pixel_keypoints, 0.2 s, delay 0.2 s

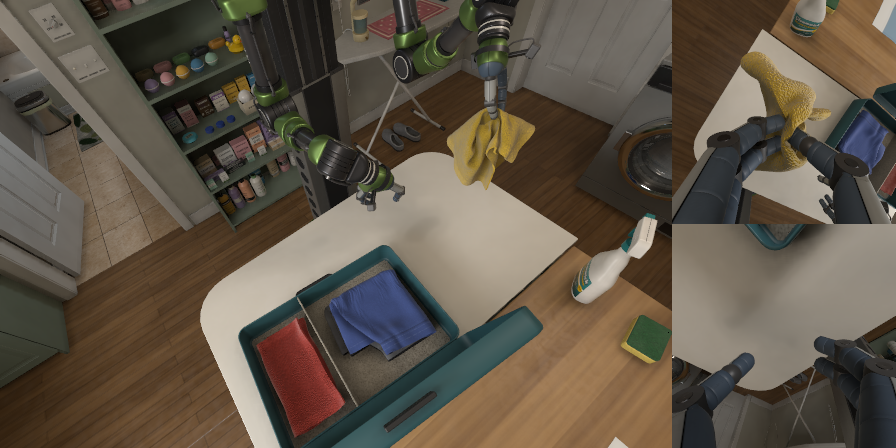R 130 -73 901, 27 33 91, -96 1 28, 59, tips 0 -39 145, 12 38 146, -12 38 147. L 368 -263 737, 32 75 58, -49 65 -58, 0, tips 0 10 146, 12 -8 148, -12 -6 147. Base. Camera 895, -13 -58 -81

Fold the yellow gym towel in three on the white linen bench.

R553447466573467476541464477t500499500i500500500m500500500 L652245502655329502657324500t500466477i500530483m500527484
